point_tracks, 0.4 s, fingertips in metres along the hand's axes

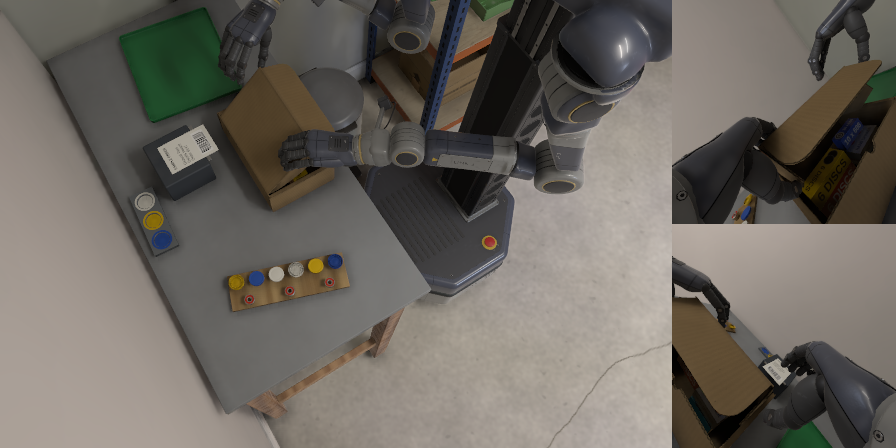R -185 -329 1256, -20 70 68, -47 54 -70, 68, tips 17 4 125, 21 87 126, 3 87 125, -13 88 121, -27 90 109. L -75 -141 1235, -58 26 77, 81 25 53, 58, tips 15 -11 124, 21 -86 126, 4 -83 125, -12 -81 121, -27 -82 109. Base. Camera 2026, -1 -36 -93
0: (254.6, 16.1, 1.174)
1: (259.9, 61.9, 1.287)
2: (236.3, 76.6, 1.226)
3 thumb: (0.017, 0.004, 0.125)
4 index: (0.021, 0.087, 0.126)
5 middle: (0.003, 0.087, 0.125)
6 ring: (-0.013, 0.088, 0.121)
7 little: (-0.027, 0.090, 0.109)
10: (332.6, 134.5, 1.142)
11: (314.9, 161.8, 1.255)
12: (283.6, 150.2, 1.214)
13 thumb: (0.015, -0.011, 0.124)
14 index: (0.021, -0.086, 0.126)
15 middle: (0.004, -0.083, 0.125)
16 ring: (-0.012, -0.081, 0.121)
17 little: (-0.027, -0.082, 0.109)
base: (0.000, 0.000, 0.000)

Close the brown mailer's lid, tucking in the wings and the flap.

0: (245.4, 11.2, 1.129)
1: (261.6, 50.4, 1.249)
2: (231.9, 69.5, 1.208)
3 thumb: (0.016, 0.006, 0.124)
5 middle: (0.004, 0.088, 0.125)
10: (332.6, 134.6, 1.143)
11: (310.6, 160.3, 1.250)
12: (288.1, 152.0, 1.220)
13 thumb: (0.015, -0.018, 0.124)
14 index: (0.021, -0.079, 0.125)
15 middle: (0.004, -0.079, 0.125)
16 ring: (-0.012, -0.077, 0.121)
17 little: (-0.027, -0.079, 0.109)
